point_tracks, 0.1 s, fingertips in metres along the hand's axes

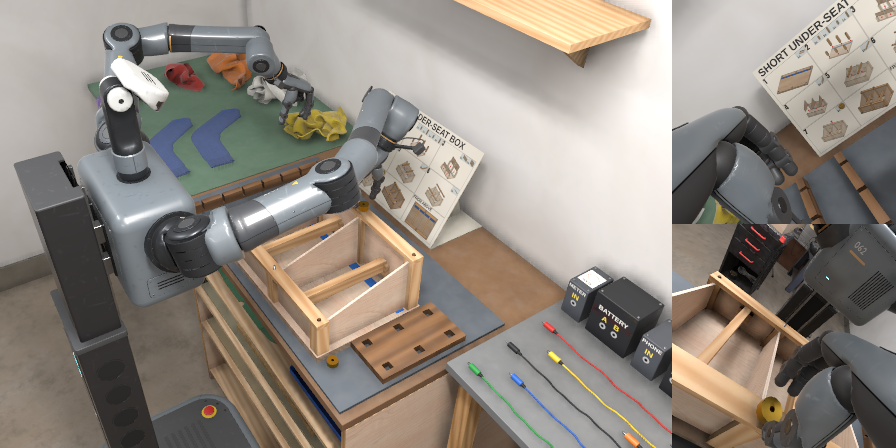R 68 -65 1629, -2 78 63, -87 30 -40, 38, tips 16 19 124, 26 74 124, 6 74 125, -13 40 66. L -100 -309 1862, 0 78 62, -83 34 -43, 54, tips 17 13 122, 24 -58 126, 6 -57 124, -12 -33 68. Base. Camera 1196, 1 -78 -62
0: (364.7, 155.9, 1.554)
1: (372.2, 193.3, 1.641)
2: (352.3, 200.0, 1.618)
3 thumb: (0.016, 0.019, 0.124)
4 index: (0.026, 0.074, 0.124)
5 middle: (0.006, 0.074, 0.125)
6 ring: (-0.013, 0.040, 0.066)
10: (298.1, 74.5, 1.787)
11: (288.1, 117.3, 1.846)
12: (310.6, 110.1, 1.878)
13 thumb: (0.017, 0.013, 0.122)
14 index: (0.024, -0.058, 0.126)
15 middle: (0.006, -0.057, 0.124)
16 ring: (-0.012, -0.033, 0.068)
base: (0.000, 0.000, 0.000)

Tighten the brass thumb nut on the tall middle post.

0: (364.7, 158.3, 1.559)
1: (369.9, 194.0, 1.651)
2: (355.4, 204.5, 1.616)
3 thumb: (0.016, 0.020, 0.124)
5 middle: (0.006, 0.075, 0.125)
10: (297.8, 74.5, 1.787)
11: (287.9, 117.3, 1.846)
12: (310.3, 110.1, 1.878)
14 index: (0.024, -0.057, 0.126)
15 middle: (0.006, -0.058, 0.124)
16 ring: (-0.013, -0.034, 0.068)
